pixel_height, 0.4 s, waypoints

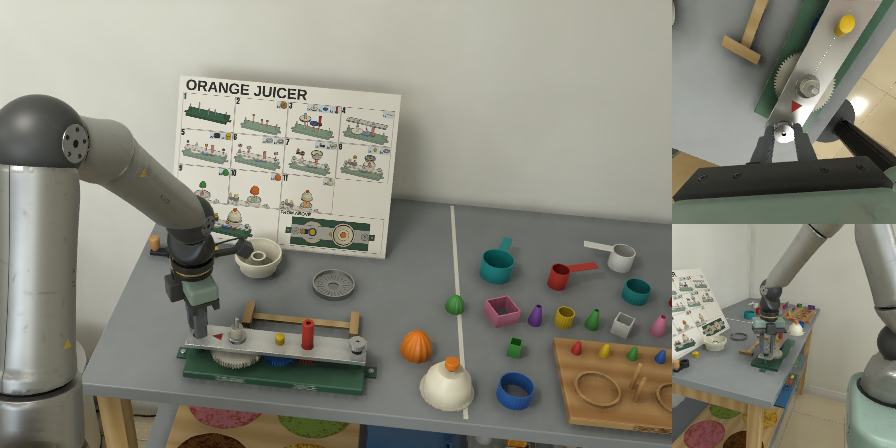R -189 913 943, 0 100 0, 46 0 -89, 27. Base. Camera 990, 3 59 81, 100 -5 0

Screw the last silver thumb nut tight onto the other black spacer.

R197323077500605500490 B500500500
